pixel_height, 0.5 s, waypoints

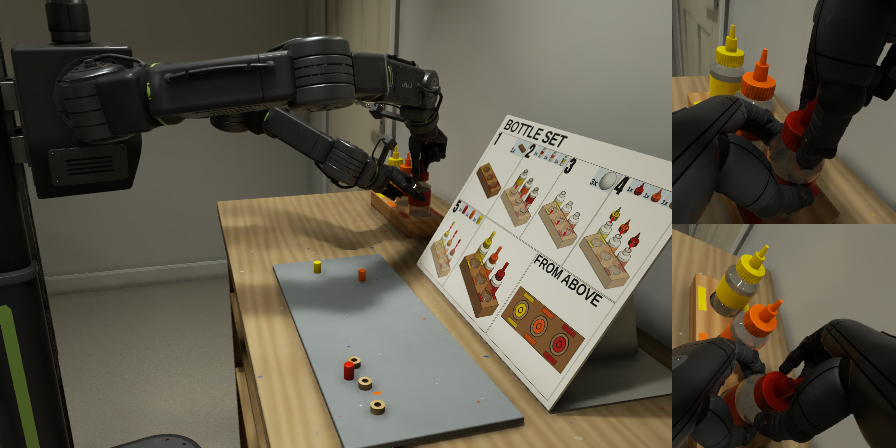R 172 281 1126, 0 100 -2, 43 1 90, 26, tips 13 13 104, 13 66 105, 5 37 66, -8 34 54, -18 33 48. L 170 327 1126, 82 57 -1, -1 0 -100, 38, tips 14 -14 104, 20 -64 106, 7 -65 105, -8 -35 47, -19 -35 42. Base. Camera 406, 0 33 94, 100 0 0

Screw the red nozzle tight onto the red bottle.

R420172123503416500501t500500500m500500497r500499501l501499501 L418194077500500500485t503460484i497523493m498522493r500500500l500500500 B500500500
